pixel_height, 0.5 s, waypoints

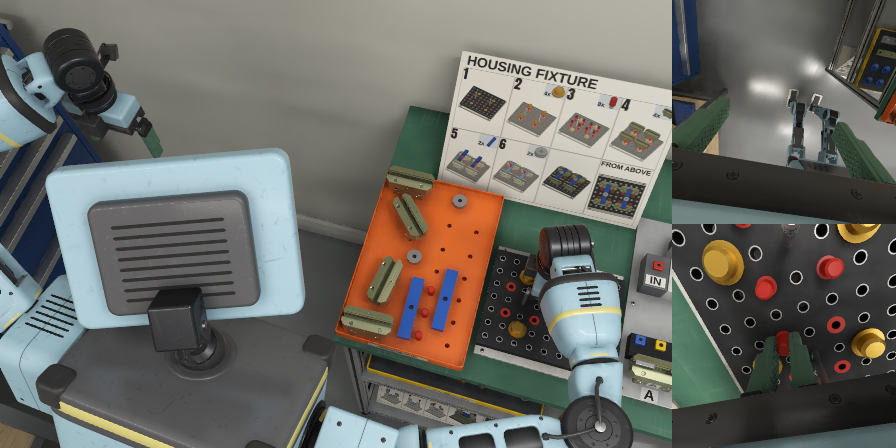R 298 1251 470, 0 100 0, -36 0 -93, 12. L -438 933 644, 0 100 0, 94 0 -35, 110. Base. Camera 1294, -7 89 45, 100 8 0

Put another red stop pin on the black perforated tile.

R540290040500500500514 L125141361 B500500500
